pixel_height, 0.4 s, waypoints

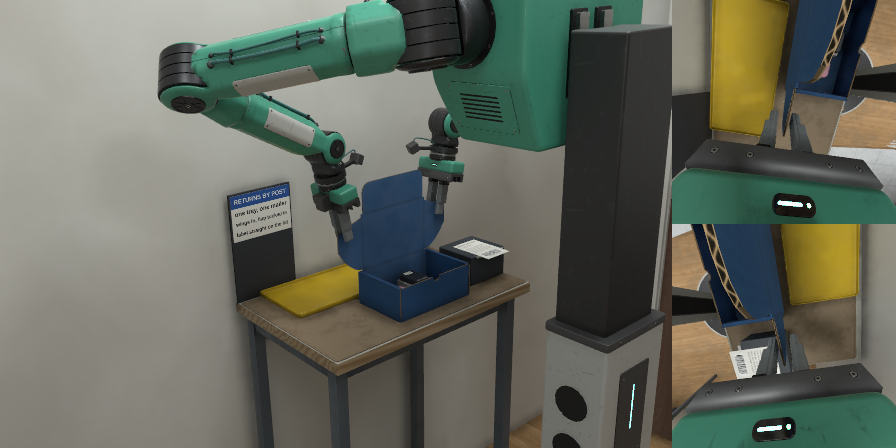R 219 523 1662, -16 98 -14, -62 1 78, 18. L -5 519 1488, 17 98 14, 60 1 -80, 18. Base. Camera 699, -1 32 95, 100 4 0

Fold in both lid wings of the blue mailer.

R434207176500500500497 L343233180500500500494 B500500500
